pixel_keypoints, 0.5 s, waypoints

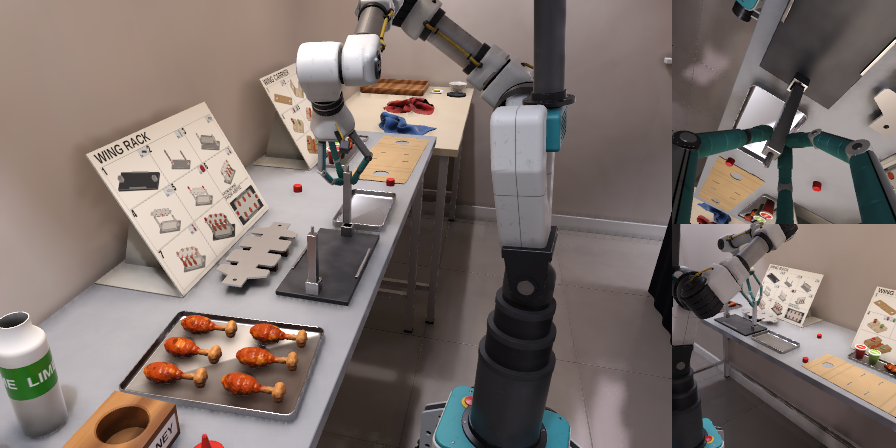R 17 -95 1149, 15 60 79, -97 -8 24, 8, tips 0 -19 199, 3 4 199, -5 4 197. Base. Camera 1399, 0 -90 -43

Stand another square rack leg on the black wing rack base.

R498383505515442504499441506t500520493i480485488m518489491 B500500500
